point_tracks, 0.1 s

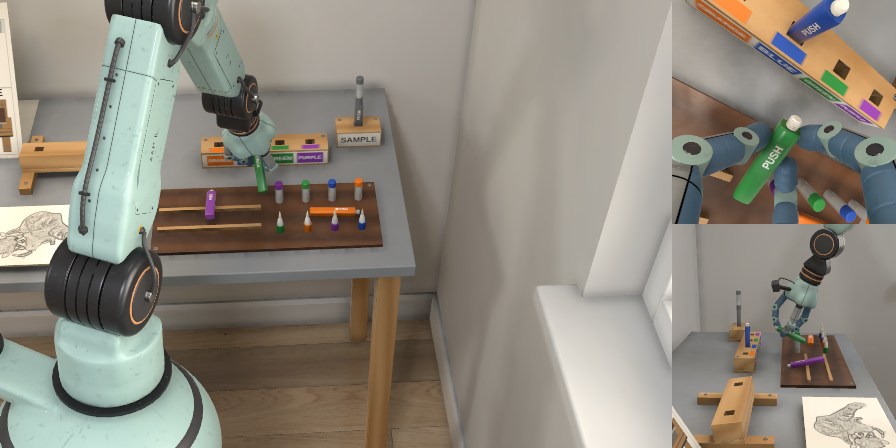R -142 -124 1736, 12 34 93, 98 -19 -5, 21, tips 0 -19 147, 15 10 146, -14 10 146. Base. Camera 2015, 1 -71 -70
0: (245.8, 128.6, 1.624)
1: (248.4, 158.8, 1.737)
2: (269.7, 154.6, 1.735)
3: (0.000, -0.019, 0.147)
4: (0.015, 0.010, 0.146)
5: (-0.014, 0.010, 0.146)
base: (0.000, 0.000, 0.000)

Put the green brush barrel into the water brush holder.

0: (246.8, 129.7, 1.623)
1: (253.7, 155.0, 1.738)
2: (267.3, 152.1, 1.736)
3: (0.000, -0.014, 0.145)
4: (0.013, 0.007, 0.144)
5: (-0.012, 0.007, 0.145)
